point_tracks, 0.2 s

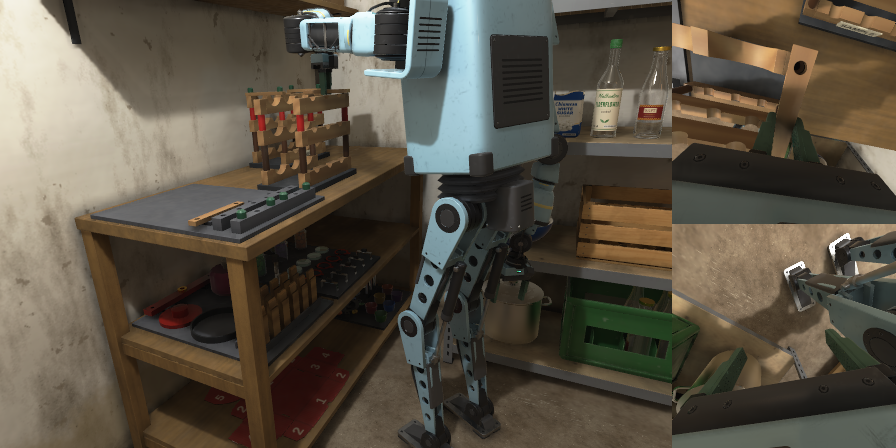R 591 253 1491, -10 96 28, -94 1 -35, 110. L -35 -467 1519, 4 95 31, 47 -30 83, 23. Base. Camera 1172, -4 -95 -32
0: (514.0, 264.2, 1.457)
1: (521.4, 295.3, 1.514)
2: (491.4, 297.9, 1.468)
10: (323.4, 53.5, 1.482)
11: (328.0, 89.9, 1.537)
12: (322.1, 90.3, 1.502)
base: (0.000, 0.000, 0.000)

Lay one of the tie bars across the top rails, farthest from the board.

0: (513.9, 264.2, 1.458)
1: (521.3, 295.2, 1.514)
2: (491.3, 297.8, 1.468)
10: (323.5, 54.7, 1.483)
11: (326.6, 91.2, 1.529)
12: (323.7, 91.4, 1.512)
